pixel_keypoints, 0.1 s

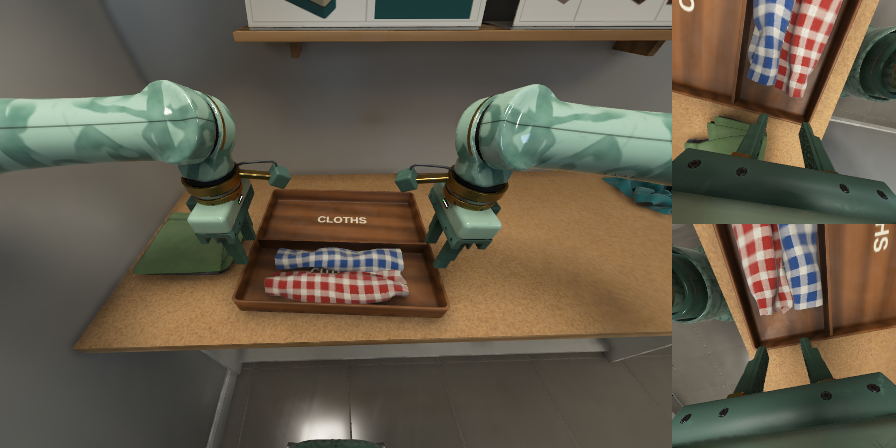R 176 44 392, -2 69 73, 0 -73 69, 43. L -161 38 397, 0 69 72, 1 72 -69, 42. Base. Head 0 46. Camera 1266, 0 -70 -72

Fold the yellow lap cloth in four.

R631451498607555497596512498 L381446495402550496411508496 B500500500
